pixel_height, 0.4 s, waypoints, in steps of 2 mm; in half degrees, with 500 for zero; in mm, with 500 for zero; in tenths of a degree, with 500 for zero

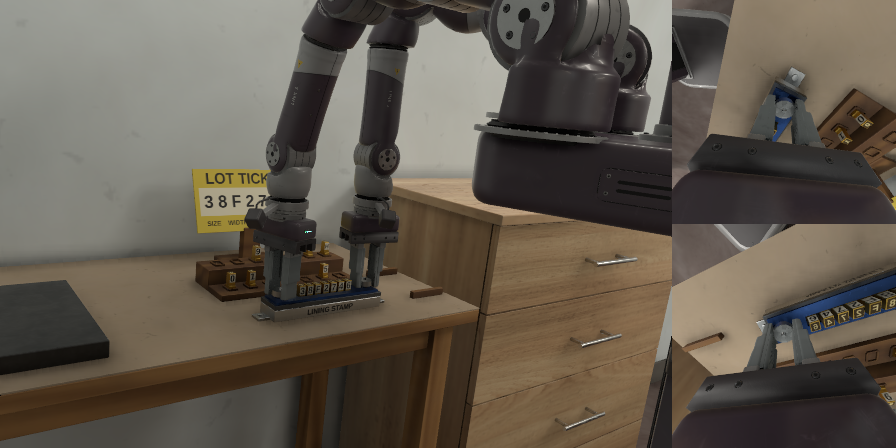R 83 320 1055, 1 100 0, -91 1 -42, 25. L -61 320 954, 0 100 0, -79 0 62, 26. Base. Camera 1147, 2 21 98, 100 -10 0

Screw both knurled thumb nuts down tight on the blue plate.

R363278414500501500515 L279288414500504500510 B500500500
